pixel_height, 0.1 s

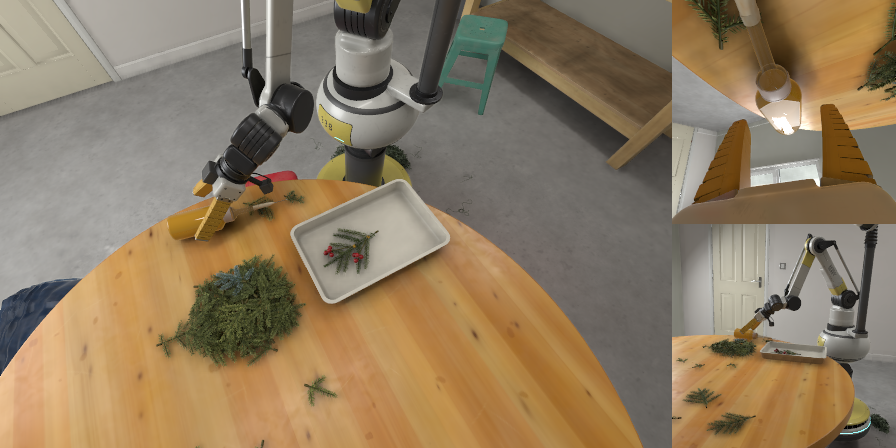R -343 594 372, -68 71 -19, 26 0 -96, 101. Camera 649, -4 87 50, 100 4 0

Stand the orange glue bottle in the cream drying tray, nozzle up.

R200219036500500500500
